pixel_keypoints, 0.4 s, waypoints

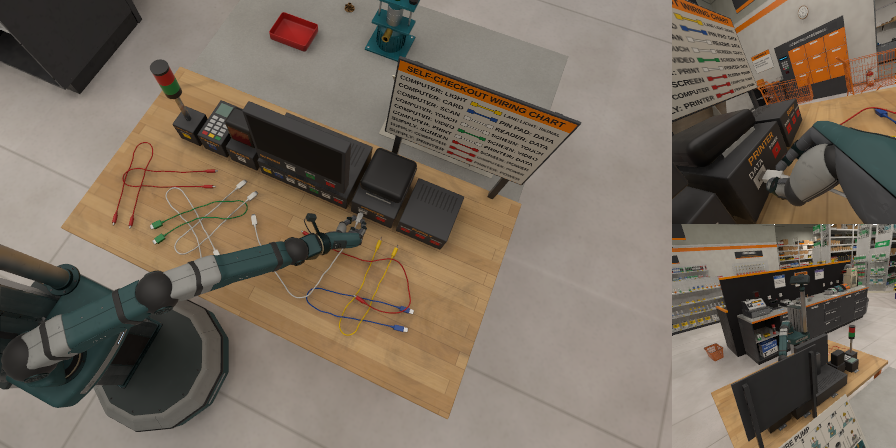R 67 -9 1270, 36 -56 74, 91 38 -16, 5, tips 16 33 124, 16 59 125, 7 45 64. Base. Camera 2088, 0 -35 -94

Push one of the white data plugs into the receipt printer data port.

R508528502519492502523495503t500507498i501494498m500500499 B500500500
